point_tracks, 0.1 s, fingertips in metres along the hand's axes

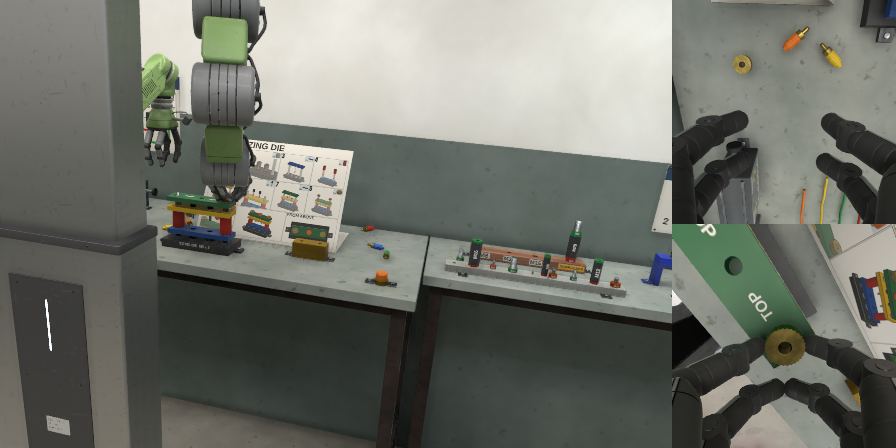R -271 -70 1337, -7 95 30, 70 -17 70, 28, tips 18 -21 146, 18 23 147, -18 7 142, -18 -7 142. L -509 -190 1544, -7 95 30, -23 27 -93, 56, tips 18 36 146, 18 -36 146, -18 -36 146, -18 35 146. Base. Camera 499, 7 -95 -30
0: (229.2, 148.7, 1.301)
1: (220.9, 196.7, 1.320)
2: (236.6, 194.3, 1.353)
3 thumb: (0.018, -0.021, 0.146)
4 index: (0.018, 0.023, 0.147)
5 middle: (-0.018, 0.007, 0.142)
6 ring: (-0.018, -0.007, 0.142)
10: (161.3, 117.5, 1.509)
11: (155.3, 160.7, 1.509)
12: (169.0, 156.7, 1.580)
13 thumb: (0.018, 0.036, 0.146)
14 index: (0.018, -0.036, 0.146)
15 middle: (-0.018, -0.036, 0.146)
16 ring: (-0.018, 0.035, 0.146)
base: (0.000, 0.000, 0.000)

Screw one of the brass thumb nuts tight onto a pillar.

0: (230.5, 148.7, 1.304)
1: (223.1, 197.1, 1.319)
2: (236.9, 193.7, 1.360)
3 thumb: (0.018, -0.024, 0.146)
4 index: (0.018, 0.024, 0.147)
5 middle: (-0.018, 0.010, 0.142)
6 ring: (-0.018, -0.010, 0.142)
10: (161.3, 117.5, 1.509)
11: (155.2, 160.7, 1.509)
12: (169.0, 156.7, 1.580)
16 ring: (-0.018, 0.036, 0.146)
